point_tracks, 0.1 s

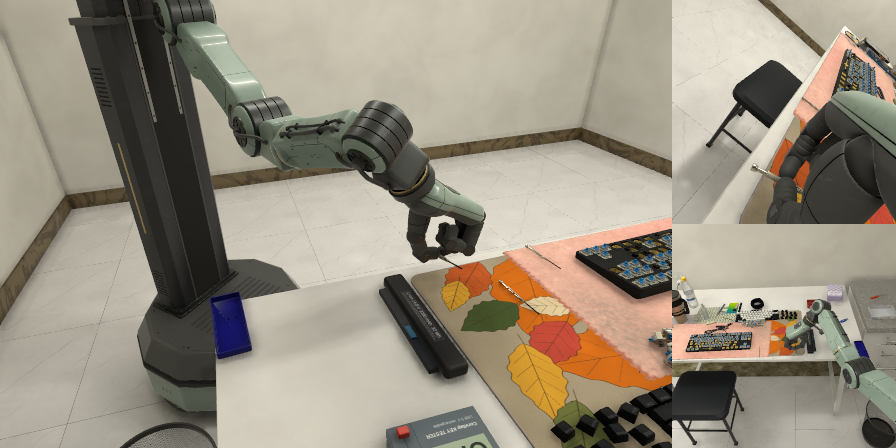R 168 57 689, 4 87 50, 93 -21 29, 0, tips 22 48 128, 25 66 130, 8 54 76, -14 52 67. Camera 432, -4 -87 -49
0: (444.5, 191.7, 0.630)
1: (432.6, 259.7, 0.686)
2: (443.3, 256.9, 0.692)
3: (0.022, 0.048, 0.128)
4: (0.025, 0.066, 0.130)
5: (0.008, 0.054, 0.076)
6: (-0.014, 0.052, 0.067)

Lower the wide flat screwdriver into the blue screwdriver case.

0: (430.9, 183.6, 0.616)
1: (419.9, 253.6, 0.673)
2: (430.9, 250.9, 0.679)
3: (0.023, 0.051, 0.126)
4: (0.025, 0.061, 0.128)
5: (0.008, 0.054, 0.075)
